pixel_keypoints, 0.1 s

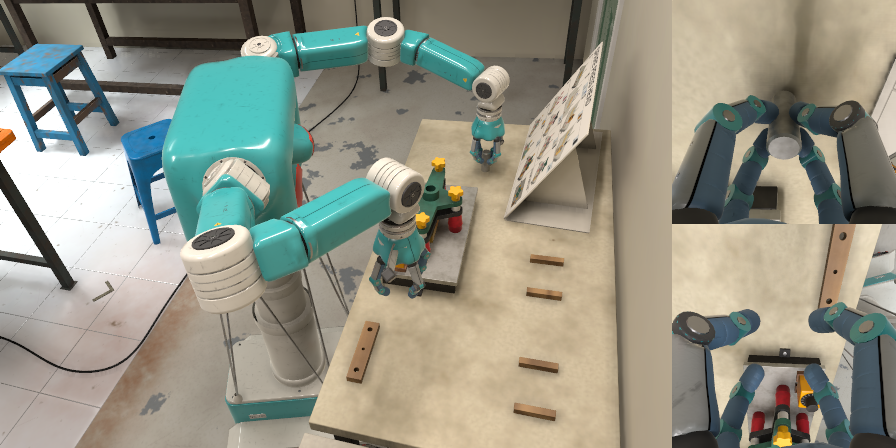R 114 100 1042, 12 75 66, -51 -52 68, 50, tips 0 -31 123, 32 0 123, 0 32 123, -31 0 123. L 393 -174 1555, 11 74 66, 88 -38 28, 16, tips 0 15 123, 15 0 123, 0 -14 122, -14 0 123. Base. Camera 983, -13 -74 -66

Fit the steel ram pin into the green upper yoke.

R560508500t500500500i500500500m500500500r500500500 L650333487651390486644394489t500481489i472500481m500525483r528500481 B500500500
